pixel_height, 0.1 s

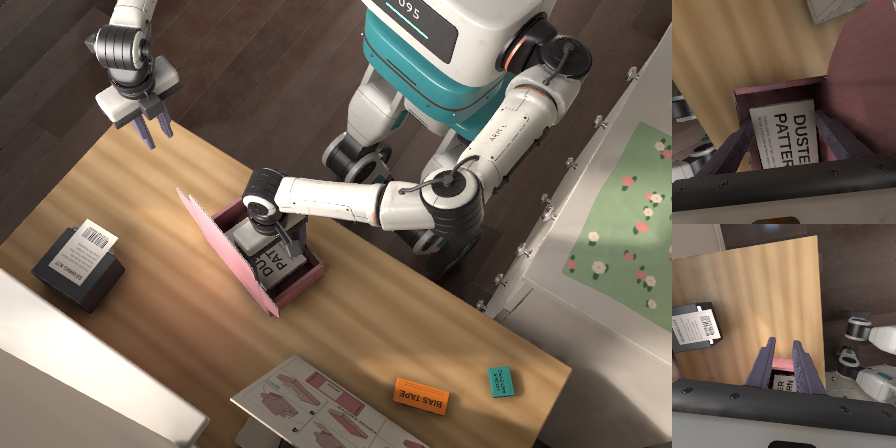R -298 1120 645, 0 100 0, 77 0 64, 28. L -84 1275 458, 2 99 -10, -76 -5 -64, 98. Base. Camera 1338, 2 92 39, 100 -2 0

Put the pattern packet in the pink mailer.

R157134218 L276266039500500501497 B500500500
